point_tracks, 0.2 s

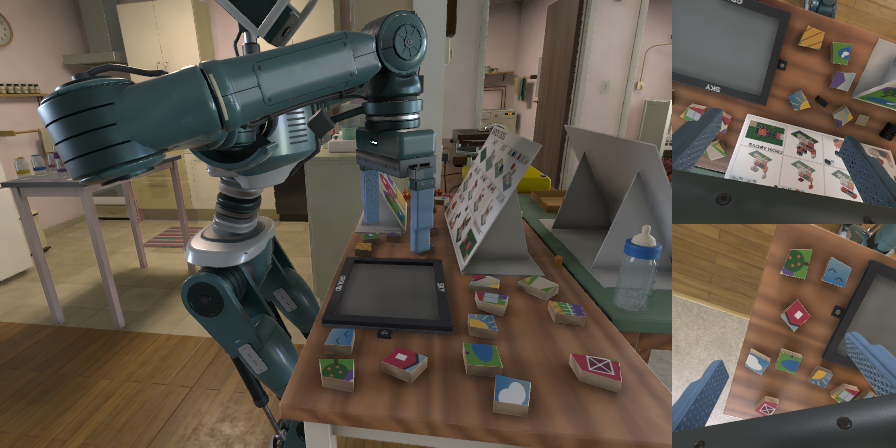R 73 2 492, 6 95 32, -37 -28 89, 110. L 150 -214 881, 5 95 32, 13 -32 94, 110. Base. Camera 405, -5 -95 -32
0: (391.3, 127.6, 0.454)
1: (421.6, 241.1, 0.434)
2: (369.4, 211.9, 0.549)
10: (401.6, 72.0, 0.843)
11: (400.4, 126.2, 0.942)
12: (402.4, 131.5, 0.820)
base: (0.000, 0.000, 0.000)

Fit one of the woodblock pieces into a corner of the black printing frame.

0: (393.9, 129.5, 0.456)
1: (414.7, 236.7, 0.455)
2: (377.8, 216.7, 0.534)
10: (401.0, 72.5, 0.854)
11: (399.2, 126.8, 0.935)
12: (401.7, 130.3, 0.850)
